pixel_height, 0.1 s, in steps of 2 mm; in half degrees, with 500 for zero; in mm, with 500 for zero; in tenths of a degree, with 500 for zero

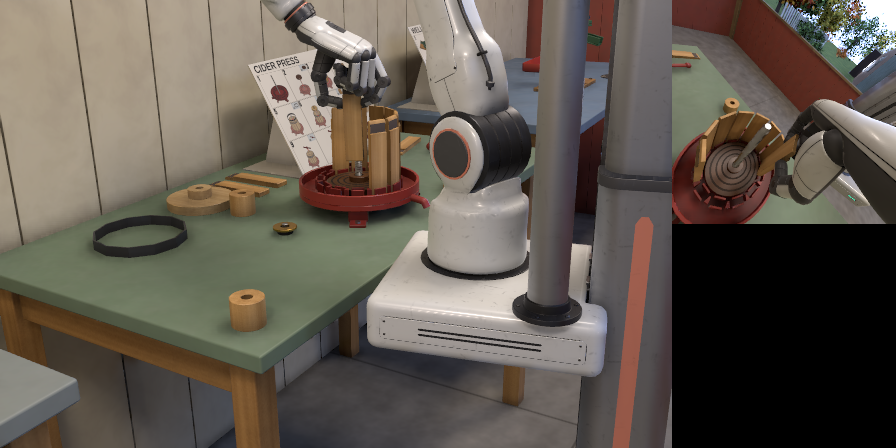R 22 321 1542, 6 100 2, 98 -6 -20, 17, tips 24 39 155, 24 92 156, 9 63 92, -14 60 82, -31 58 75. Base. Camera 1302, -1 34 94, 100 3 0

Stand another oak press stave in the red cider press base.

R352116486502494499485t500505499i501495498m500501497r499501497l500501498 B500500500
